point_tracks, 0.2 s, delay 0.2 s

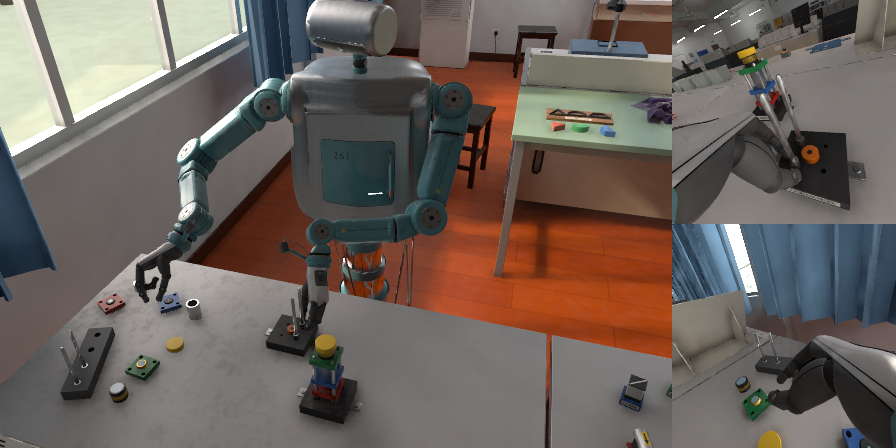R -442 175 1283, 11 94 -32, -99 9 -7, 6, tips 15 32 125, 16 61 125, 7 43 74. L -76 241 1325, -31 86 40, -36 -50 79, 11, tips 15 -29 124, 15 -65 125, 6 -44 75. Base. Camera 1770, -4 -83 -55
0: (151.8, 248.1, 1.322)
1: (157.0, 295.2, 1.284)
2: (146.2, 296.2, 1.282)
3: (0.015, 0.032, 0.125)
4: (0.016, 0.061, 0.125)
5: (0.007, 0.043, 0.074)
10: (318.9, 280.4, 1.277)
11: (302.6, 315.9, 1.338)
12: (306.5, 323.8, 1.313)
13: (0.015, -0.029, 0.124)
14: (0.015, -0.065, 0.125)
15: (0.006, -0.044, 0.075)
base: (0.000, 0.000, 0.000)

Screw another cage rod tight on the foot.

0: (151.9, 248.2, 1.322)
1: (157.2, 295.2, 1.284)
2: (146.2, 296.3, 1.283)
3: (0.015, 0.031, 0.124)
4: (0.015, 0.061, 0.125)
5: (0.007, 0.043, 0.075)
10: (316.8, 281.0, 1.276)
11: (300.8, 317.0, 1.335)
12: (304.2, 324.0, 1.314)
13: (0.015, -0.034, 0.124)
14: (0.015, -0.061, 0.125)
